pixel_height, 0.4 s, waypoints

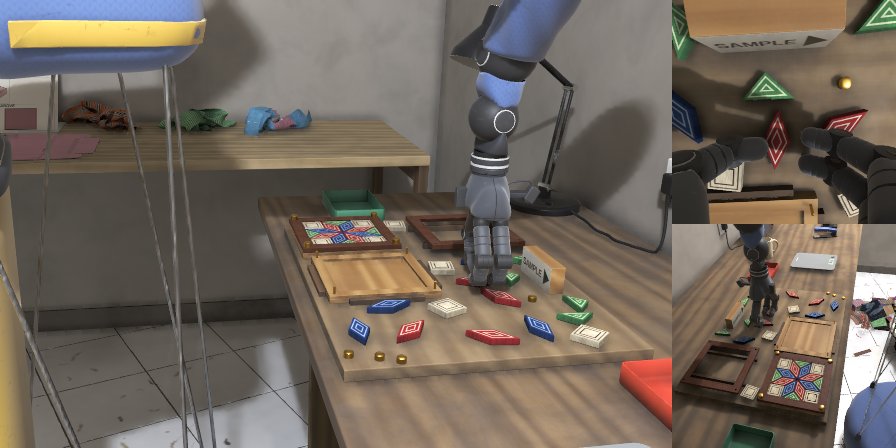R 246 463 1184, -1 100 0, 8 0 -100, 32, tips 0 -28 159, 15 26 160, -15 26 160. Camera 497, 1 30 95, 100 -3 0

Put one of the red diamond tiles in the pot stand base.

R476277030500501500499t500500499i500499500m500500500
